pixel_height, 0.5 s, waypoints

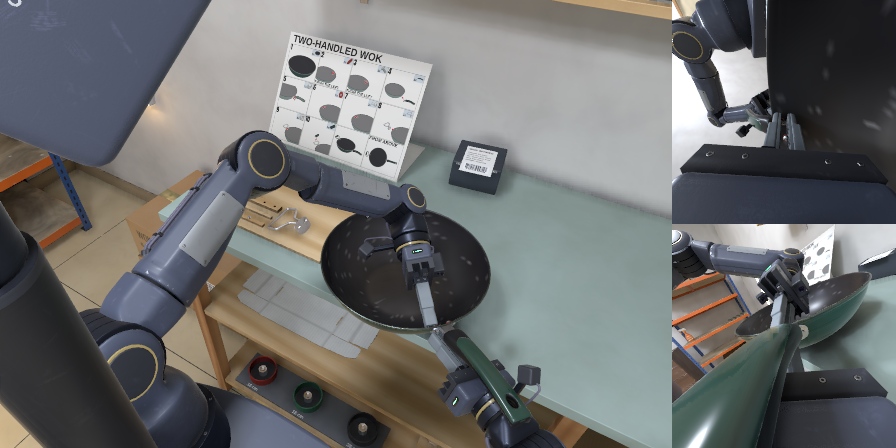R 177 678 457, -45 2 89, 85 32 42, 7. L 163 664 488, 15 37 -92, 13 91 39, 8. Base. Camera 746, 0 67 74, 100 0 0

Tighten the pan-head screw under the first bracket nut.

R439339068500500500497 L429319083500500500515 B500500500
